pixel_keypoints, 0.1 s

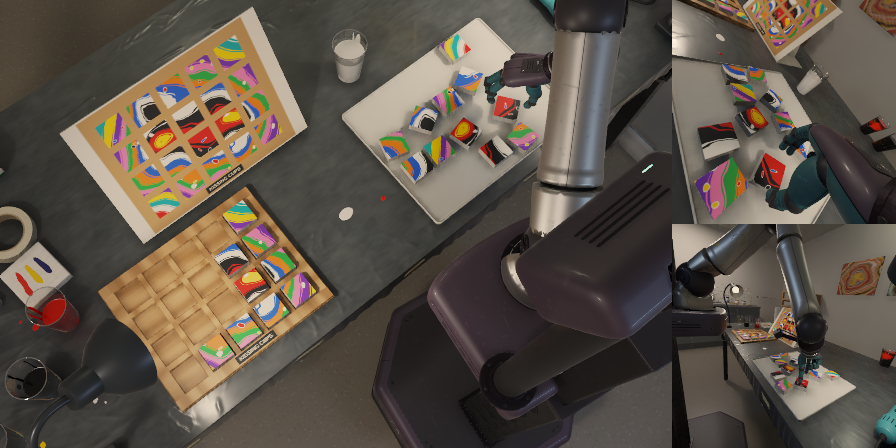R 364 -260 1568, 1 34 94, -96 -25 10, 58, tips 15 10 125, 24 84 126, 7 83 125, -10 40 66, -21 39 59. Base. Camera 1448, 0 -34 -94

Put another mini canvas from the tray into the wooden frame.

R685268502690320502654307502t500500500i500500500m500500500r500500500l500500500
